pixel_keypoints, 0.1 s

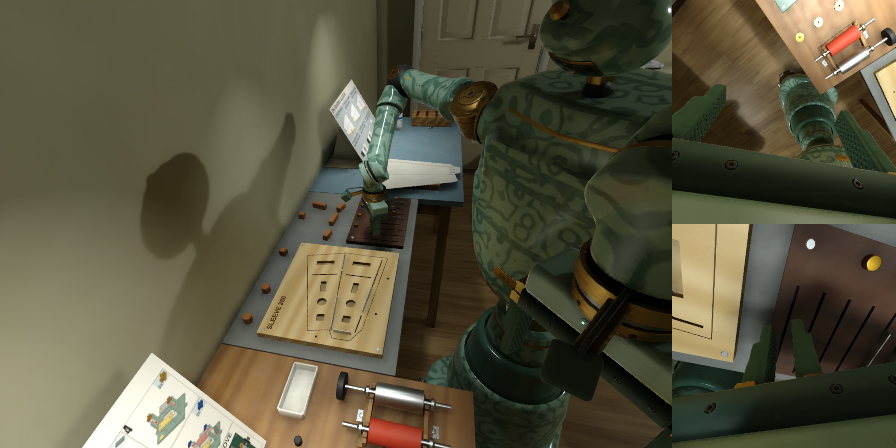R 124 17 1130, 8 80 60, -23 -57 79, 17. L 202 147 309, 8 79 60, -43 -52 74, 110. Base. Camera 762, -8 -79 -60

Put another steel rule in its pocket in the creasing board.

R542448530544500529541490528 L786615499 B500500500
